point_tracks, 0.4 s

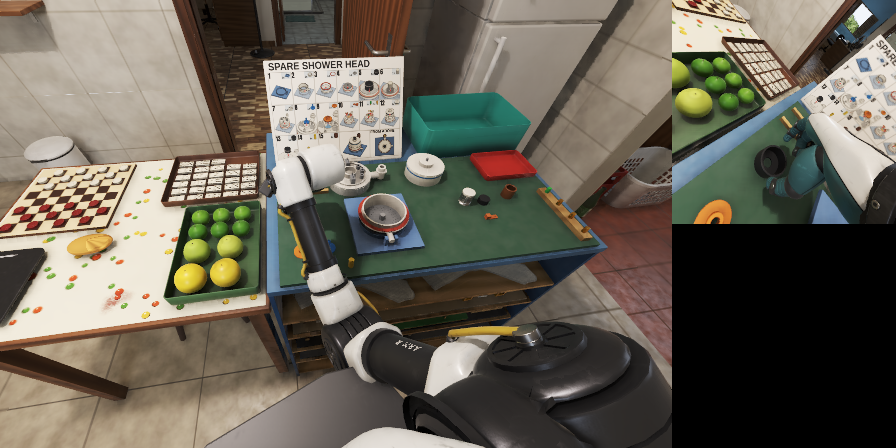R -95 -43 706, -3 64 77, -49 -68 55, 41, tips 15 8 124, 15 85 125, 6 44 74, -10 40 66, -22 39 59. Base. Camera 579, 2 -64 -76
0: (293.4, 168.3, 0.614)
1: (302.7, 213.8, 0.689)
2: (292.6, 198.2, 0.723)
3: (0.015, 0.008, 0.124)
4: (0.015, 0.085, 0.125)
5: (0.006, 0.044, 0.074)
6: (-0.010, 0.040, 0.066)
7: (-0.022, 0.039, 0.059)
base: (0.000, 0.000, 0.000)

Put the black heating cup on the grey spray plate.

0: (294.4, 172.7, 0.622)
1: (303.4, 217.2, 0.697)
2: (293.5, 201.6, 0.731)
6: (-0.010, 0.040, 0.065)
7: (-0.022, 0.040, 0.059)
